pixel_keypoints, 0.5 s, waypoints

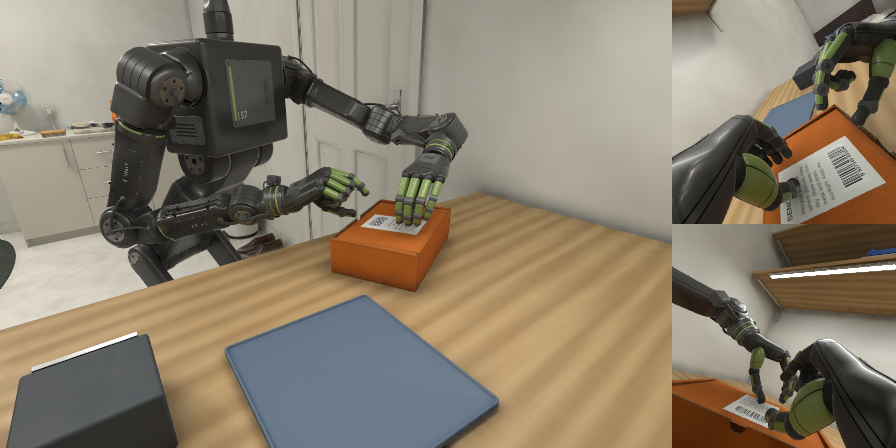R 41 -45 725, 90 40 17, 42 -73 -54, 24, tips 15 19 124, 15 72 125, 7 44 74, -10 41 66, -21 39 60. L 136 -12 700, -22 97 7, 45 3 89, 26, tips 15 -27 124, 21 -67 126, 4 -68 125, -12 -68 122, -27 -70 109. Base. Camera 349, -3 -93 -38

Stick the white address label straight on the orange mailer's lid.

R460451400516503402524480403t500502501i500500500m500500501r500500499l501500500 L583404503573495511565495497t497512502i500500500m500499500r500500500l500500500 B500500500
